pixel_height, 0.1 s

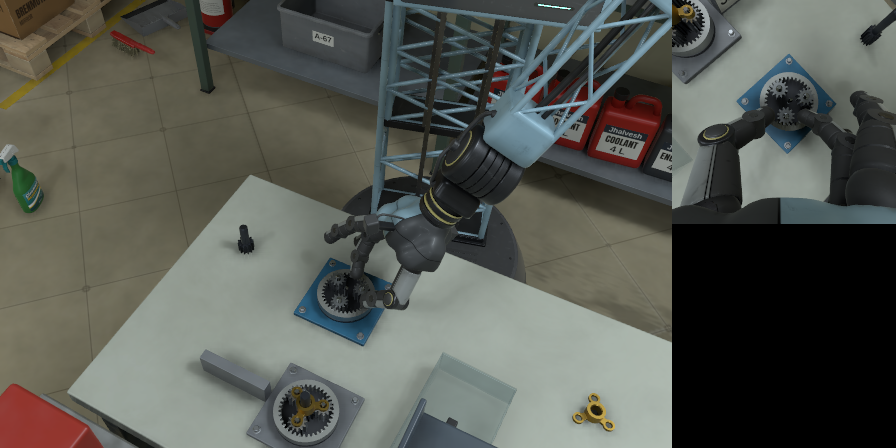R 50 853 588, -52 85 -10, -27 -6 96, 31, tips 0 -25 175, 30 95 177, 0 29 177, -30 95 177. Camera 903, 0 77 64, 100 0 0

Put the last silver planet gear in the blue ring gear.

R365283050500500500502t500496500i500500500m500498500r500500500
